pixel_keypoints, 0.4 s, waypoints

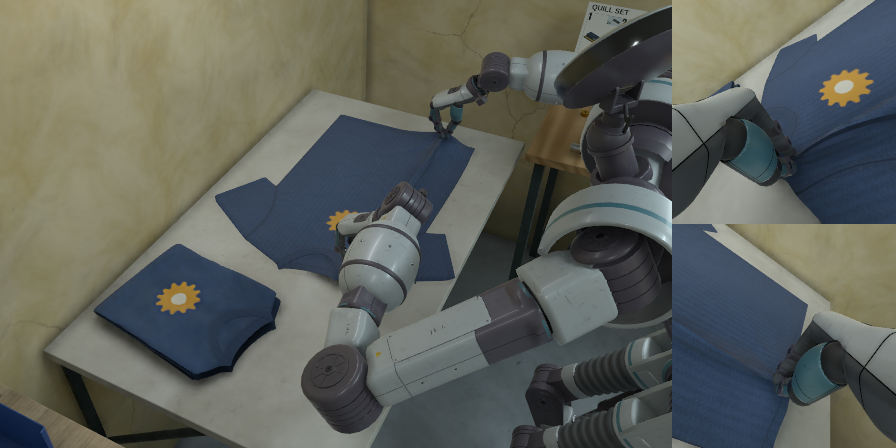R 321 -274 2027, -1 74 67, -89 -31 33, 0, tips 20 49 153, 30 58 154, 6 63 153. L 52 80 1627, -1 74 67, 89 31 -32, 0, tips 22 -42 154, 31 -62 155, 5 -62 154. Base. Camera 1989, -1 -75 -66

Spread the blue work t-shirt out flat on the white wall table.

R612293487610347488603345488t505530487i498483492m501491496 L523474484524533485517529485t502467487i497522490m501509495 B500500500
